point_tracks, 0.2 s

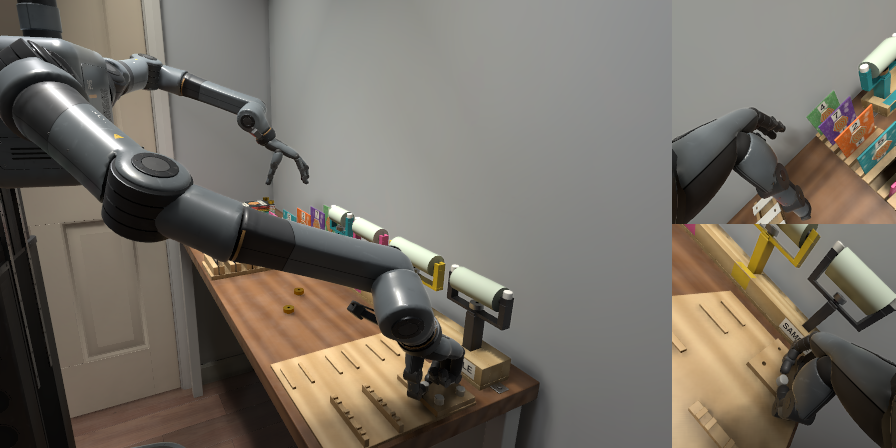R 151 273 713, -2 96 29, 74 -18 65, 7, tips 17 29 108, 25 62 109, 6 44 75, -13 41 66. L -155 -139 1373, -2 96 29, -95 7 -30, 96, tips 17 13 122, 29 -106 123, 6 -107 125, -18 -107 121. Base. Camera 476, 2 -96 -29
0: (432.4, 323.8, 0.678)
1: (421.3, 392.2, 0.704)
2: (431.3, 385.1, 0.722)
3: (0.017, 0.029, 0.108)
4: (0.025, 0.062, 0.109)
5: (0.006, 0.044, 0.075)
6: (-0.013, 0.041, 0.066)
10: (285.6, 141.0, 1.338)
11: (268.0, 180.1, 1.356)
12: (304.0, 178.6, 1.390)
13: (0.017, 0.013, 0.122)
14: (0.029, -0.106, 0.123)
15: (0.006, -0.107, 0.125)
16: (-0.018, -0.107, 0.121)
base: (0.000, 0.000, 0.000)

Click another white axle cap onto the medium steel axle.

0: (432.6, 323.6, 0.678)
1: (422.2, 391.6, 0.705)
2: (430.8, 385.4, 0.720)
3: (0.017, 0.030, 0.108)
4: (0.025, 0.057, 0.109)
5: (0.006, 0.044, 0.074)
6: (-0.014, 0.040, 0.066)
10: (285.6, 141.1, 1.338)
11: (268.0, 180.1, 1.356)
12: (304.0, 178.6, 1.390)
